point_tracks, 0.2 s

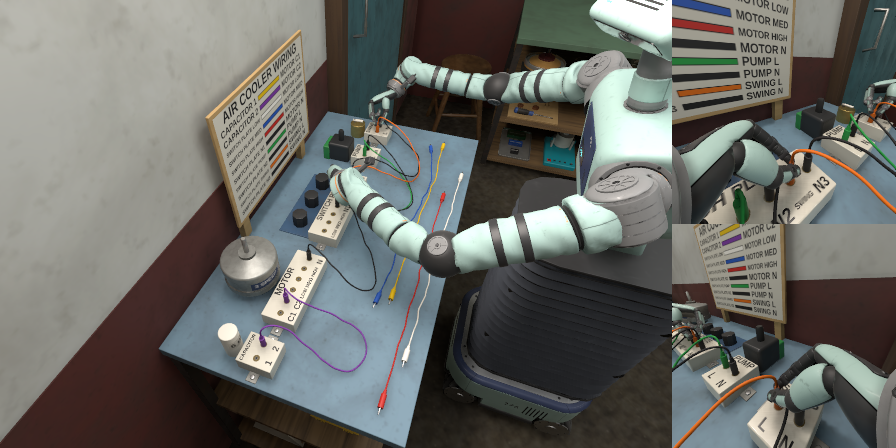R 137 -333 1323, -6 100 3, -100 -6 6, 0, tips 14 31 105, 14 46 106, 5 37 56. L 35 -135 1145, 44 3 90, 80 44 -41, 0, tips 15 -31 104, 15 -46 105, 5 -37 58. Base. Camera 1581, -2 -68 -74
0: (378.8, 85.0, 1.320)
1: (379.7, 121.9, 1.323)
2: (373.6, 121.7, 1.324)
3: (0.014, 0.031, 0.105)
4: (0.014, 0.046, 0.106)
5: (0.005, 0.037, 0.056)
10: (328.1, 168.9, 1.038)
11: (350.2, 176.8, 1.141)
12: (344.5, 174.1, 1.149)
13: (0.015, -0.031, 0.104)
14: (0.015, -0.046, 0.105)
15: (0.005, -0.037, 0.058)
base: (0.000, 0.000, 0.000)

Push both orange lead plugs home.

0: (378.3, 87.9, 1.328)
1: (379.4, 124.6, 1.331)
2: (373.4, 124.4, 1.332)
3: (0.014, 0.043, 0.101)
4: (0.016, 0.034, 0.102)
5: (0.005, 0.037, 0.054)
10: (327.8, 171.0, 1.044)
11: (349.9, 179.0, 1.148)
12: (344.2, 176.3, 1.156)
13: (0.014, -0.041, 0.101)
14: (0.016, -0.036, 0.101)
15: (0.005, -0.037, 0.055)
